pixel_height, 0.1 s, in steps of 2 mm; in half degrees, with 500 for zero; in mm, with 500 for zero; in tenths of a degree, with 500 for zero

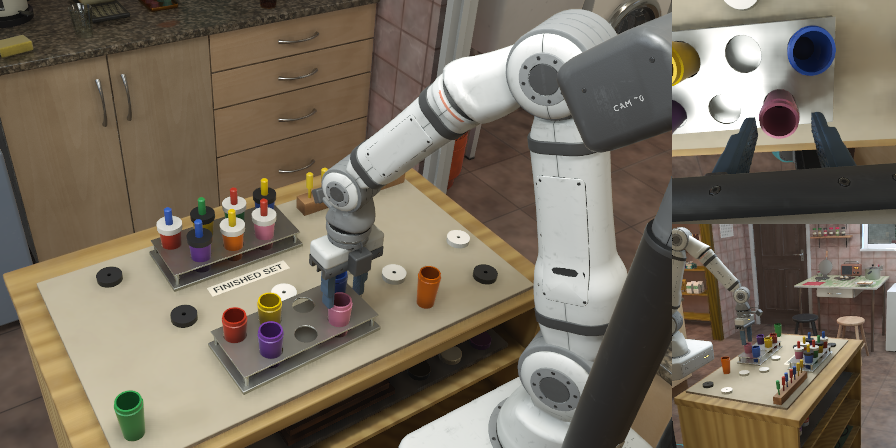R 49 810 875, 0 100 3, 82 -1 57, 50. Base. Camera 1815, 3 61 79, 100 -5 0

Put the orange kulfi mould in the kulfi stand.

R360281508500500500507 B500500500
